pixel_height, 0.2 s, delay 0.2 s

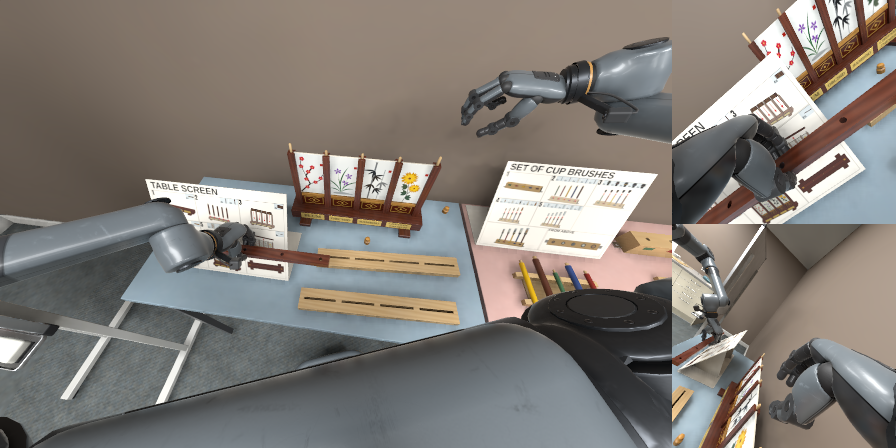R 300 270 450, -47 87 15, -83 -49 27, 31, tips 17 23 124, 26 70 124, 6 70 124, -13 40 67. L -252 556 298, 0 100 0, -14 0 -99, 24, tips 17 -30 123, 26 -70 124, 6 -70 124, -14 -43 56. Base. Head -12 55. Camera 723, 0 82 57, 100 0 0

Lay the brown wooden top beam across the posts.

R475123452500500500500t500500500i500500500r500500500 L271229226500500500485t504469487i499518495m500516494r500500500 B500500500
